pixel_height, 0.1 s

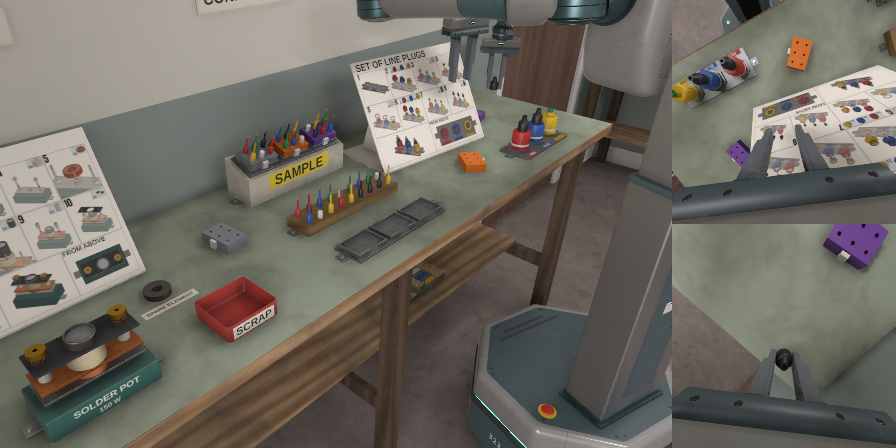R 573 598 1970, 0 100 1, -99 0 15, 28. L 356 454 1576, 0 100 0, -88 0 -48, 41. Base. Camera 651, 0 52 86, 100 0 0

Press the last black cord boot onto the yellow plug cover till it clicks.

R502084070499487500492 L459075197500500500500 B500500500
